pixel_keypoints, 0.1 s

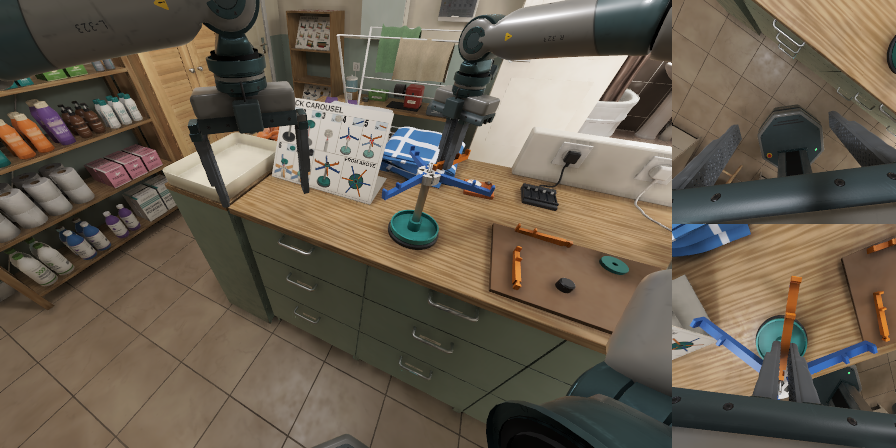R 280 -158 646, 0 74 67, 55 56 -62, 11. L -124 -58 443, 0 74 67, 96 -20 22, 128. Base. Camera 541, 0 -74 -67

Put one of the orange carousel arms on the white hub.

R620344515602411507609416518 L414348500
